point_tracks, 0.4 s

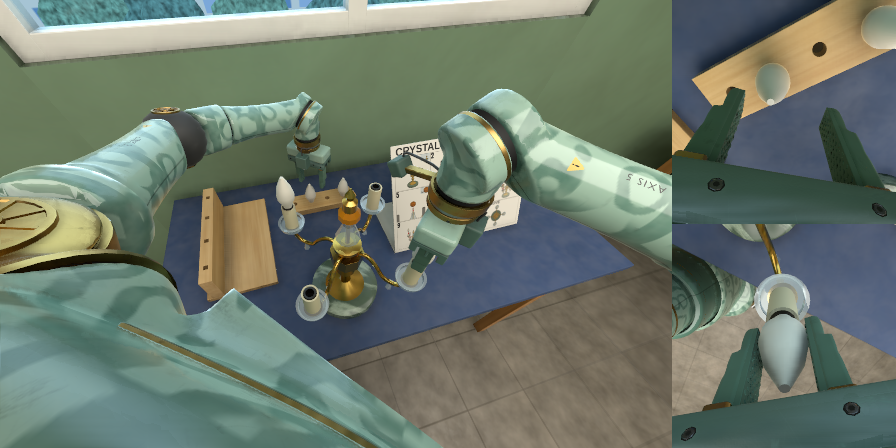R 143 50 402, 0 61 79, 55 -66 51, 33. L -73 -132 751, 1 62 79, 91 32 -26, 60. Base. Head 34 52. Camera 627, 0 -61 -79
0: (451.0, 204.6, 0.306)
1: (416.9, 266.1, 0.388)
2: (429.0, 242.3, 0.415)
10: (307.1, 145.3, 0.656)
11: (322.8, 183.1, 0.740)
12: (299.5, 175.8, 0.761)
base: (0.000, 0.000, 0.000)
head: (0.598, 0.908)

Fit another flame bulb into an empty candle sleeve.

0: (450.7, 204.1, 0.307)
1: (414.2, 269.0, 0.386)
2: (430.9, 238.7, 0.420)
10: (304.8, 147.3, 0.664)
11: (320.6, 184.5, 0.748)
12: (297.6, 177.3, 0.769)
